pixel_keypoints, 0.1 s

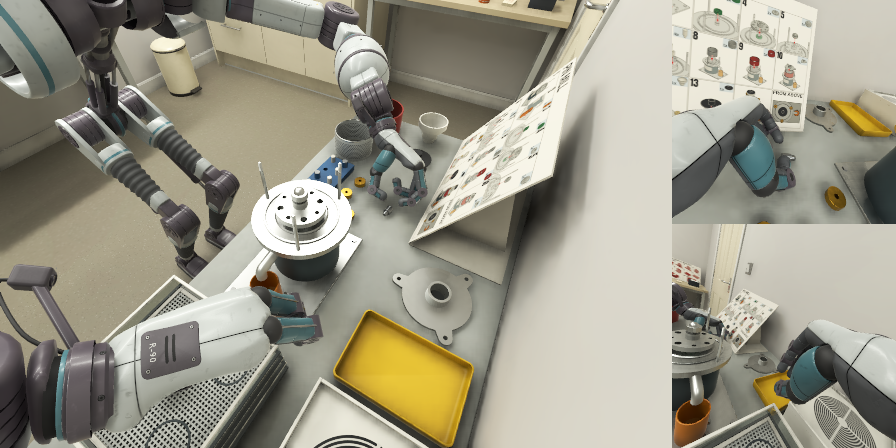R -64 123 364, 36 30 88, 89 -39 -23, 15, tips 21 40 153, 30 76 154, 6 75 154. L 127 -46 708, -26 96 12, -91 -28 30, 14, tips 24 -34 133, 26 -82 135, 9 -54 93. Base. Camera 540, 1 -63 -77

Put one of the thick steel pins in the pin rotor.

R371653500t500500500i500500500m500500500 L569394501545467502562474499t500500500i500500500m500500499 B500500500
